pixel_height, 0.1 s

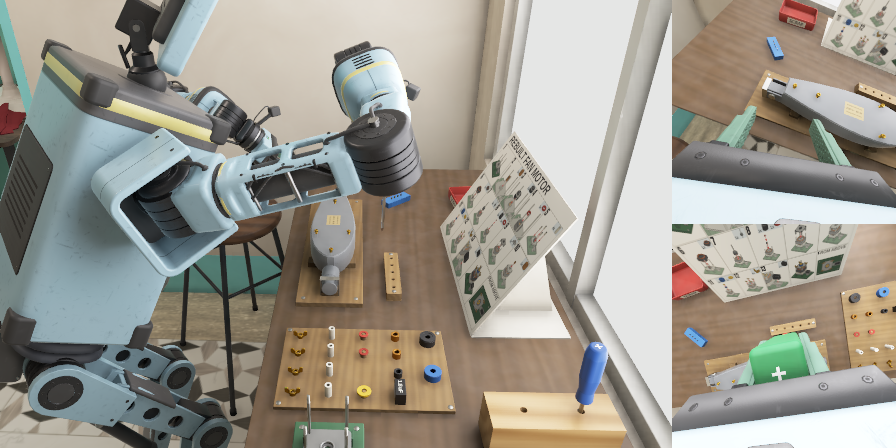R 108 454 1044, 34 94 -1, -1 0 -100, 42. L -107 586 1308, 73 68 10, 14 0 -99, 75. Base. Camera 716, 0 49 87, 100 0 0

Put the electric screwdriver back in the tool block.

R400173261499519500490 L293169130 B500500500
